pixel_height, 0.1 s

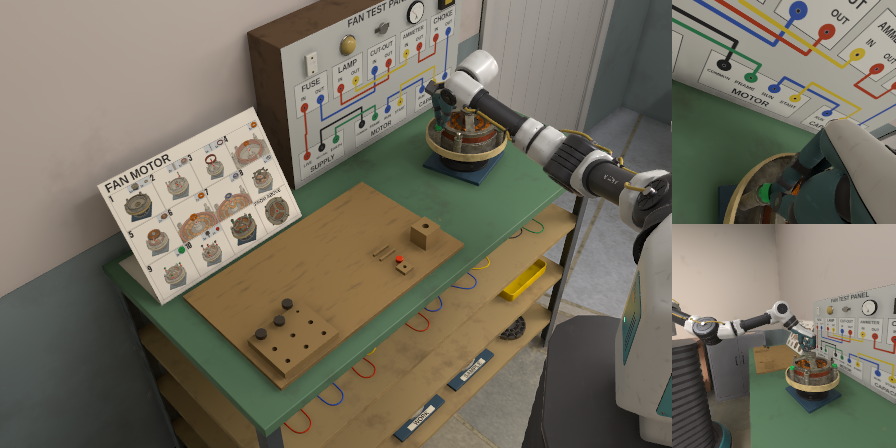R 222 947 1416, -1 100 2, -39 -2 92, 0, tips 14 42 124, 17 50 125, 6 44 69, -10 40 61, -21 40 55. Base. Camera 1098, -3 67 74, 100 4 0

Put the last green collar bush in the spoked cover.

R439129131497500499500t504516494i503482492m500500497r500500498l500500499 B500500500
